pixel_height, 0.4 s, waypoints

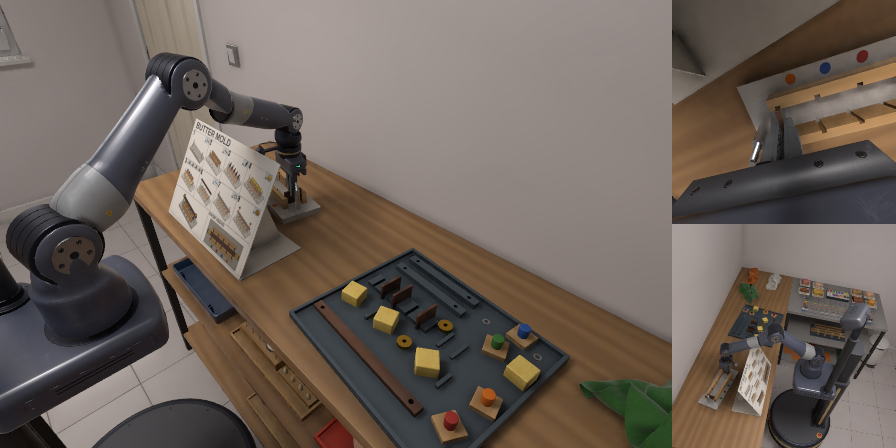R -134 579 1015, 0 100 0, -52 0 86, 5. Base. Camera 649, 0 57 82, 100 0 0

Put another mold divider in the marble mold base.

R292193061500500500495 B500500500
